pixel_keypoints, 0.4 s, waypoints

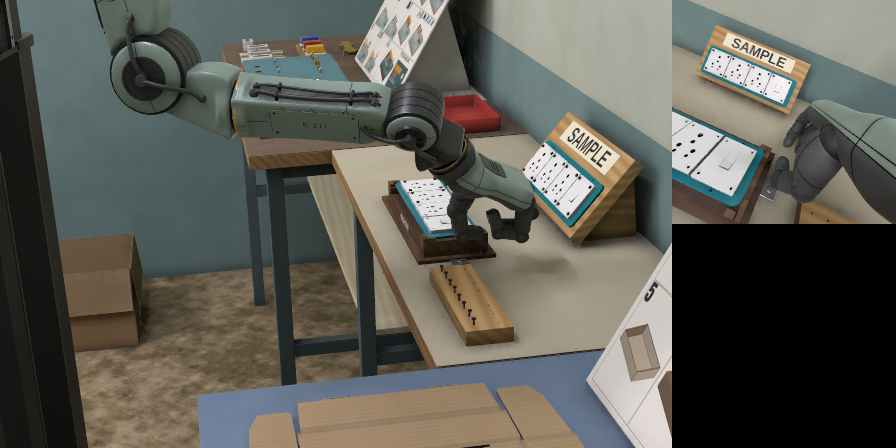R 220 22 1559, 1 79 61, 99 -10 11, 9, tips 23 37 129, 24 76 130, 8 53 88, -14 49 79. Base. Camera 619, -4 -93 -36

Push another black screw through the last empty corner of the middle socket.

R657440509638538512659535512t500500501i500500500m500500502r500500500 B500500500
